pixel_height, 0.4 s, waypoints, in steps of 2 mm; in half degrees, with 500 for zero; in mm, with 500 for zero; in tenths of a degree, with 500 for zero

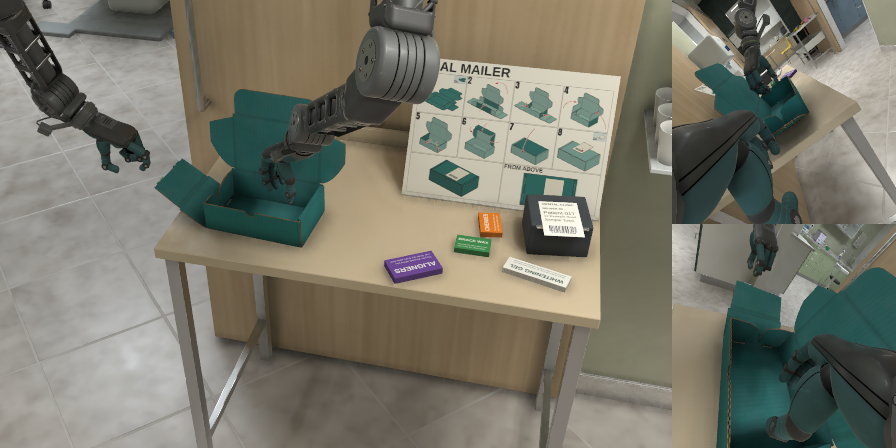R -123 918 1373, 0 100 0, -60 0 80, 46, tips 15 16 124, 21 78 125, 4 78 125, -13 78 121. L -454 938 1485, 22 98 1, -95 21 24, 33, tips 15 -13 109, 15 -80 111, 6 -44 74, -10 -40 66. Base. Camera 1807, -1 59 81, 100 1 0

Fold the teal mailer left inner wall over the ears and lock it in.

R278191445500501500501t500500500i500500500m500500500r500500500 L129172433500500500501t499499500i500500500m500500501r500500500 B500500500
